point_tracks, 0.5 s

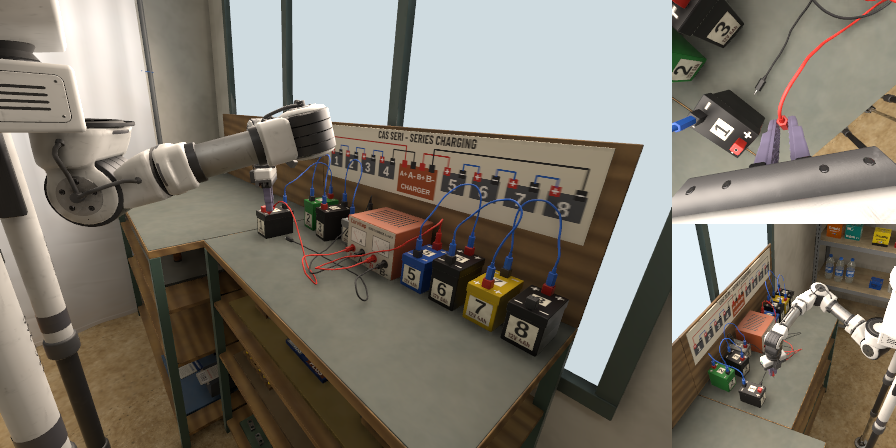R -203 -54 959, 4 94 34, 5 33 -94, 13. Base. Camera 410, 4 -94 -33
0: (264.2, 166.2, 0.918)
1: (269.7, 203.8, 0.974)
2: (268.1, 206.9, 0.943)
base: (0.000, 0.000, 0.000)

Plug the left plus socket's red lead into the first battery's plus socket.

0: (247.7, 160.1, 0.928)
1: (263.3, 195.5, 0.987)
2: (263.8, 197.1, 0.969)
